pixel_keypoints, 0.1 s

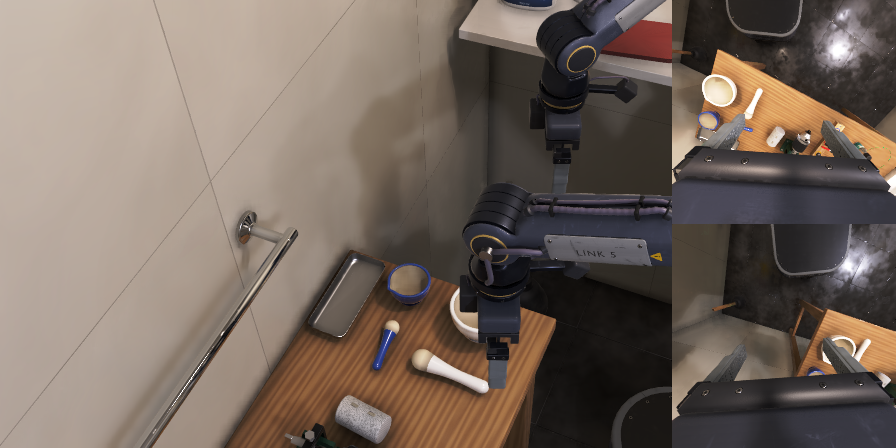R 339 -100 1406, 11 65 75, -9 76 -64, 110. L 202 145 1153, 11 65 75, -9 76 -64, 110. Base. Camera 1256, -11 -65 -75

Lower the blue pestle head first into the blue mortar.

R720317502712359502717449502 L655586503655738502653609502 B529500500
